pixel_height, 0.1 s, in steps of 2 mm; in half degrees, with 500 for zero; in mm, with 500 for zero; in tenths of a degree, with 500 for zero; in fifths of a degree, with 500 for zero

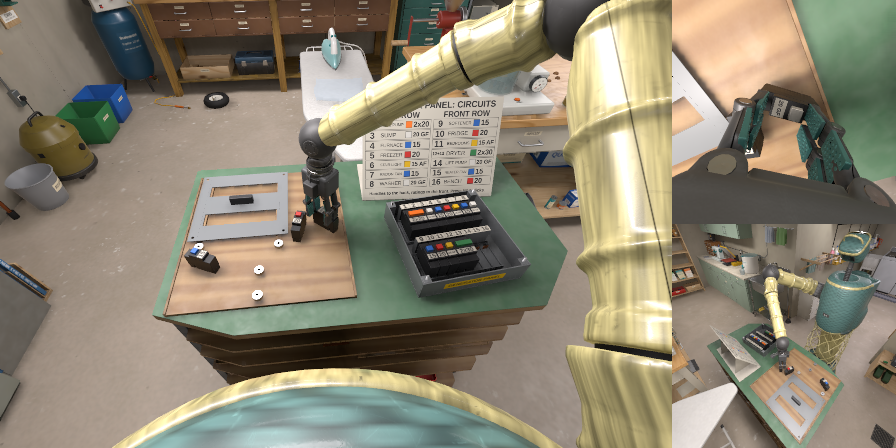R -39 610 594, 0 100 0, 80 0 -60, 50. Base. Head -1 48. Camera 1567, 0 74 67, 100 0 0

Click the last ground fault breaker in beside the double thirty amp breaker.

R321211478500500500481 B500500500
